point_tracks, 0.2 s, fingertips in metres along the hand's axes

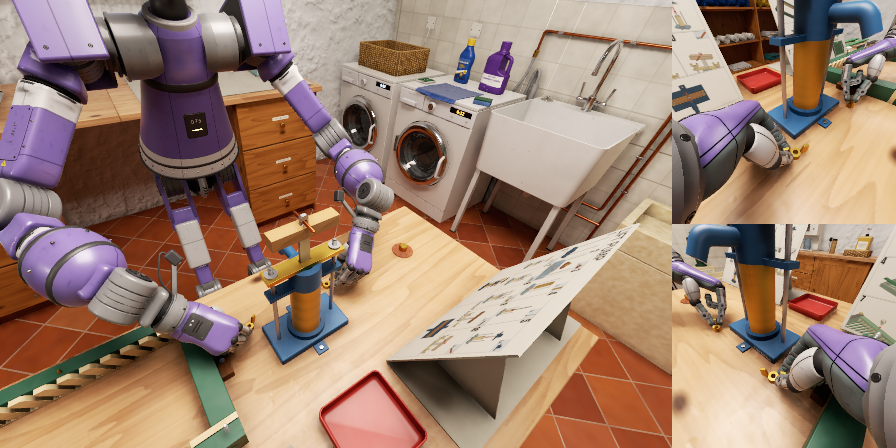R -186 211 601, 20 41 89, 87 34 -35, 0, tips 15 40 124, 16 56 126, 6 45 63, -10 43 56. L -4 134 710, -53 71 45, -20 -63 75, 0, tips 15 -39 124, 17 -55 126, 6 -45 63, -10 -43 56. Base. Camera 572, 5 -78 -63
0: (207.2, 321.8, 0.494)
1: (238.2, 326.2, 0.605)
2: (245.8, 330.8, 0.598)
3 thumb: (0.015, 0.040, 0.124)
4 index: (0.016, 0.056, 0.126)
5 middle: (0.006, 0.045, 0.063)
6 ring: (-0.010, 0.043, 0.056)
10: (362.4, 244.9, 0.656)
11: (332.4, 276.2, 0.718)
12: (334.0, 282.6, 0.703)
13 thumb: (0.015, -0.039, 0.124)
14 index: (0.017, -0.055, 0.126)
15 middle: (0.006, -0.045, 0.063)
16 ring: (-0.010, -0.043, 0.056)
base: (0.000, 0.000, 0.000)

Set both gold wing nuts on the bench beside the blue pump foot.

3 thumb: (0.015, 0.038, 0.124)
4 index: (0.016, 0.058, 0.126)
10: (362.4, 244.9, 0.656)
11: (332.4, 276.1, 0.718)
12: (334.0, 282.6, 0.703)
13 thumb: (0.015, -0.037, 0.124)
14 index: (0.016, -0.056, 0.126)
